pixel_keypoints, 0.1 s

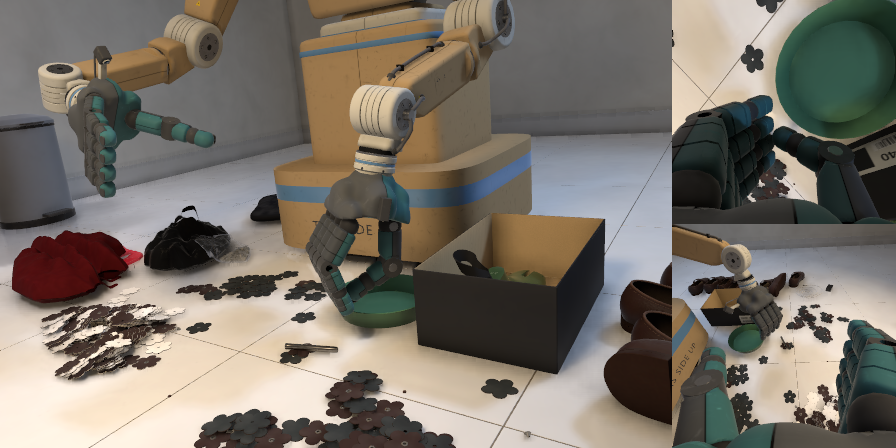R -290 -121 859, 78 47 -42, -59 31 -75, 156, tips 0 -96 181, 43 93 184, 14 93 184, -14 93 184, -43 93 184. L 30 99 807, -14 97 19, 96 9 26, 0, tips 0 -1 172, 43 -25 183, 14 -25 183, -14 -25 183, -43 -25 183. Camera 375, -11 -96 -25

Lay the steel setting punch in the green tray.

L521486497517604491505604486t500500500i500500500m500500500r500500500l500500500
